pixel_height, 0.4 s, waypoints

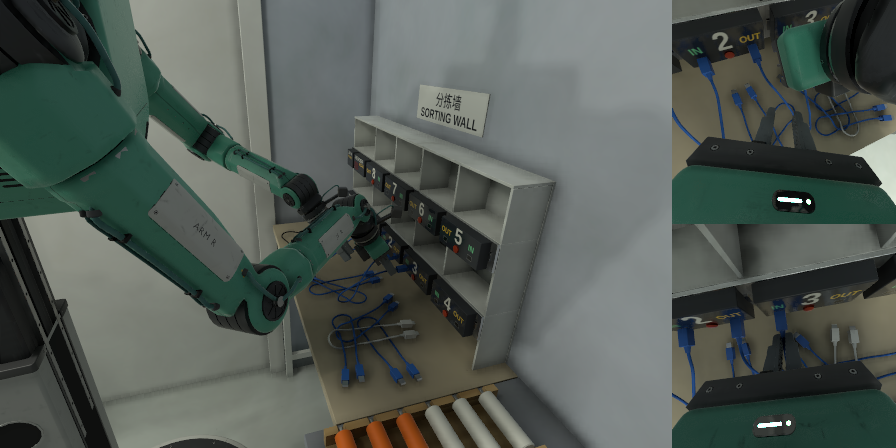R 146 499 812, 52 84 15, 28 0 -96, 6. L 34 474 848, 60 78 -15, -24 0 -97, 26. Base. Camera 605, 0 42 91, 100 -1 0

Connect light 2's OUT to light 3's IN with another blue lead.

R397267104501500497494 L347253129500499501500 B501501500
